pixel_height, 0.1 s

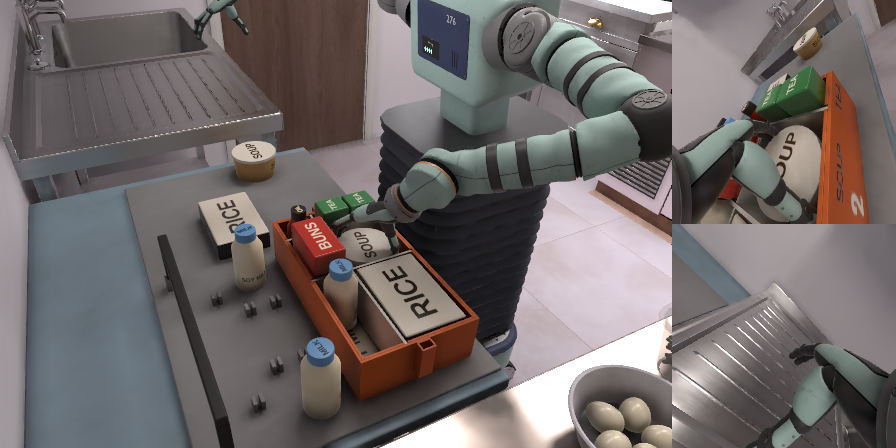R -295 399 1387, 0 100 -1, -94 0 -34, 81, tips 13 -22 96, 18 101 97, 3 101 98. L 57 574 723, -6 100 0, 94 6 -34, 81, tips 12 14 101, 18 -96 100, 4 -96 102. Base. Camera 649, 0 59 81, 100 0 0

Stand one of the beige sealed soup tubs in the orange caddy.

R222035250500500500500t500501501i500500499m500500500 L365249067500500500500t499476504i499521506m501512502 B500500500
